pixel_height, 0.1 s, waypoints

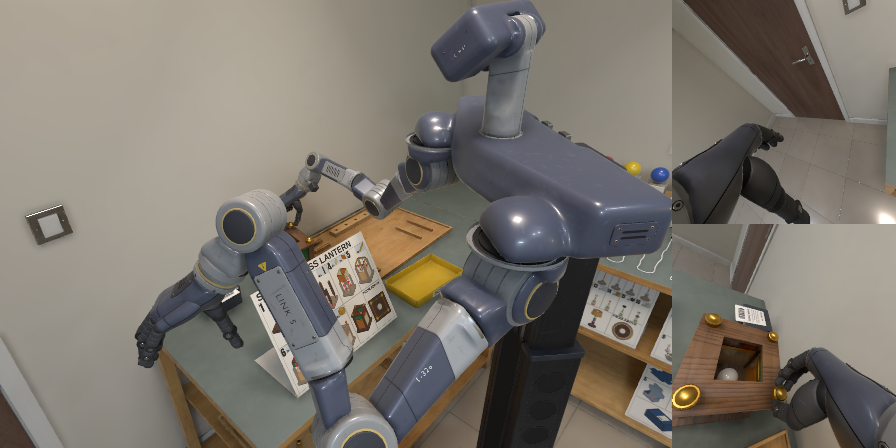R -193 746 1329, 0 100 0, -99 0 -13, 18, tips 15 29 124, 24 62 125, 6 62 125, -10 43 56, -22 42 50. L -225 458 467, 0 100 0, 100 0 6, 96, tips 15 12 123, 21 -106 124, 4 -106 125, -13 -107 122, -28 -104 102. Base. Camera 963, -2 49 87, 100 4 0

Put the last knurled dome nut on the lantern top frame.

R290223213500500500486t501511497i499494498m500496499r500499500l501500500 L195343504500500500500 B500500500
